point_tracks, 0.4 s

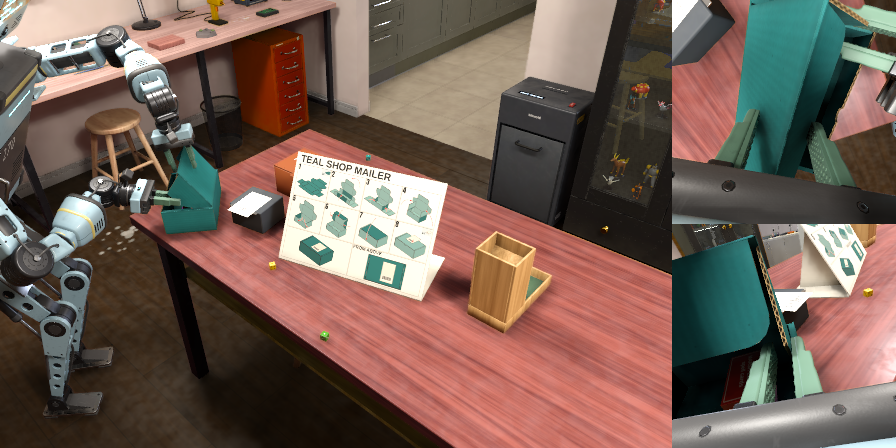R -464 -71 1676, 98 10 14, 6 59 -80, 16. L -455 -175 1720, 16 79 59, -98 20 1, 49. Base. Camera 1006, -3 -81 -58
0: (133.4, 194.3, 1.659)
1: (177.0, 195.1, 1.691)
2: (175.0, 202.1, 1.662)
10: (169.7, 129.0, 1.649)
11: (171.8, 166.9, 1.720)
12: (194.3, 162.3, 1.719)
base: (0.000, 0.000, 0.000)

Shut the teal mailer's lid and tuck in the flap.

0: (116.9, 183.8, 1.609)
1: (160.4, 195.0, 1.659)
2: (158.0, 201.9, 1.630)
10: (170.0, 129.2, 1.650)
11: (172.5, 167.0, 1.720)
12: (194.0, 162.7, 1.720)
